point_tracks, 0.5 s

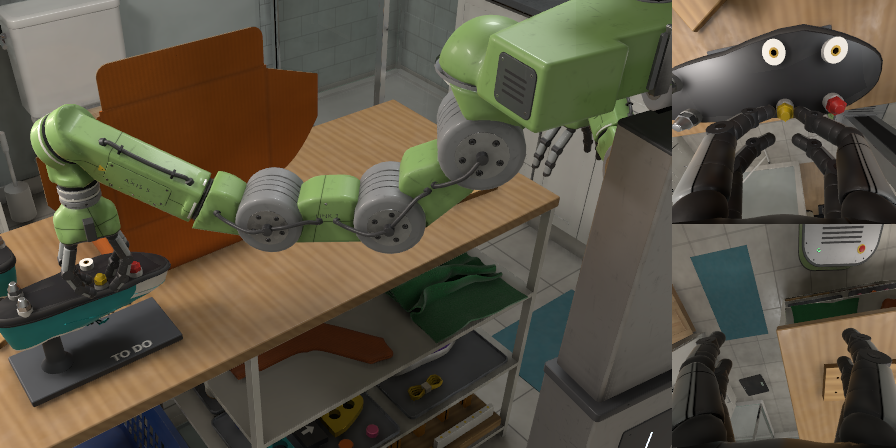R 508 -143 1678, -1 81 59, -88 27 -38, 126, tips 18 -74 147, 18 74 147, -18 74 147, -18 -74 147. L -374 89 1216, 2 84 54, 91 -24 34, 19, tips 19 18 146, 18 -18 147, -18 -18 147, -18 18 147. Base. Camera 982, 1 -81 -59
0: (578.0, 108.6, 1.607)
1: (592.4, 150.0, 1.706)
2: (541.2, 165.8, 1.650)
3: (0.018, -0.074, 0.147)
4: (0.018, 0.074, 0.147)
5: (-0.018, 0.074, 0.147)
6: (-0.018, -0.074, 0.147)
10: (84.4, 215.1, 1.152)
11: (111.9, 276.0, 1.223)
12: (86.7, 282.6, 1.209)
13: (0.019, 0.018, 0.146)
14: (0.018, -0.018, 0.147)
15: (-0.018, -0.018, 0.147)
16: (-0.018, 0.018, 0.147)
base: (0.000, 0.000, 0.000)

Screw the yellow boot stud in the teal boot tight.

0: (578.0, 108.6, 1.607)
1: (592.4, 149.9, 1.706)
2: (541.2, 165.7, 1.650)
10: (85.0, 216.7, 1.154)
11: (106.4, 279.0, 1.222)
12: (93.7, 282.5, 1.215)
13: (0.019, 0.008, 0.143)
14: (0.018, -0.003, 0.141)
15: (-0.018, -0.002, 0.141)
16: (-0.018, 0.003, 0.142)
